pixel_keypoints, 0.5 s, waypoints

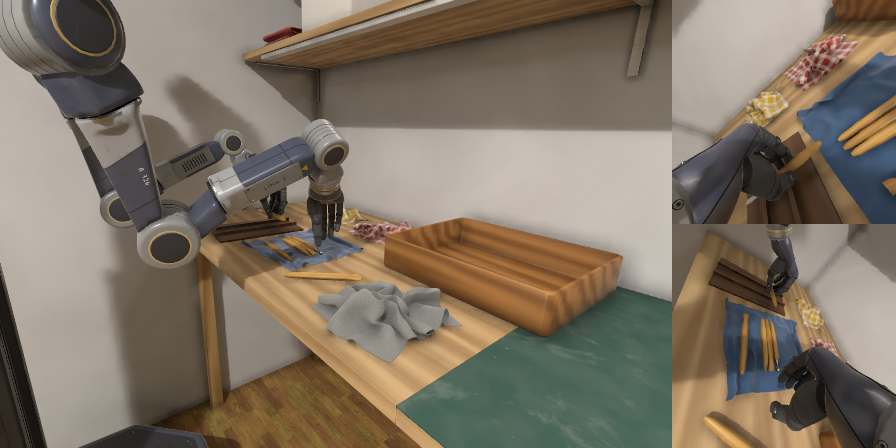R -39 28 795, 0 96 28, -3 -28 96, 27, tips 15 26 124, 21 68 125, 4 68 126, -13 69 122, -27 71 109. L -183 -30 1057, -2 96 28, -83 14 -53, 7, tips 17 -35 124, 23 -57 126, 4 -57 125, -12 -56 122, -27 -54 109. Base. Camera 1070, 1 -96 -27

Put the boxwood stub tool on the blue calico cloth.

R485440409482535404488522417t500500500i500500500r500500500l500500500 L439424482437486484444484480t500473488i497518493m501506497r500505499l500500500 B500500500
